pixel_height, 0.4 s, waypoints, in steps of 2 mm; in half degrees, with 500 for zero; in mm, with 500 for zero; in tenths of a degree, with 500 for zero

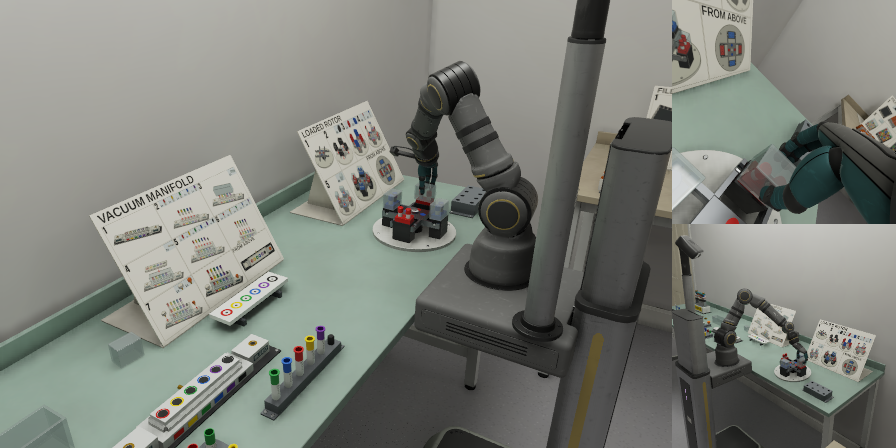R 250 611 1503, -5 100 1, 53 1 85, 30, tips 13 18 105, 20 60 106, 6 61 105. Base. Camera 1523, -1 43 90, 100 1 0

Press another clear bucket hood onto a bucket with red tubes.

R425189454499500498485t502509499i500496499m500496499 B500500500
